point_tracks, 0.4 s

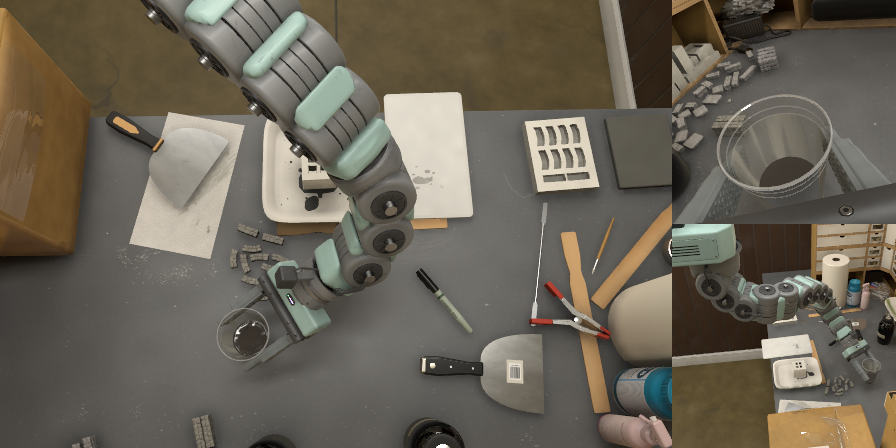R -149 182 883, -73 57 37, -52 -82 24, 69. Camera 981, -1 -27 -96
0: (293.6, 299.6, 0.839)
1: (253.0, 364.9, 0.873)
2: (225.6, 315.3, 0.894)

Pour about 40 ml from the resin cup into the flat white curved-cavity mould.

0: (345.5, 290.1, 0.797)
1: (307.5, 363.6, 0.829)
2: (272.2, 315.9, 0.848)
